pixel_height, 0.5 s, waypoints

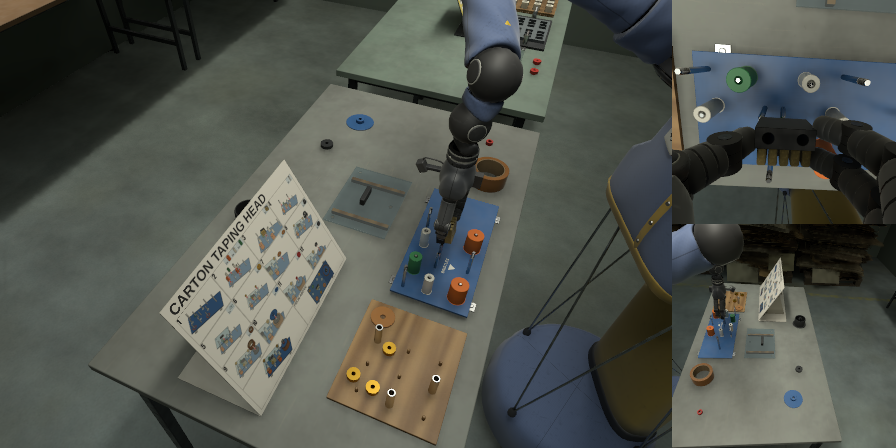R 250 757 727, 1 100 0, 41 -1 91, 44, tips 0 -34 176, 15 34 178, -15 31 178. Base. Camera 903, 0 73 69, 100 0 0

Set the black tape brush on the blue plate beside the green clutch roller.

R446228137499500500485t500513496i500488497m500488497 B500500501
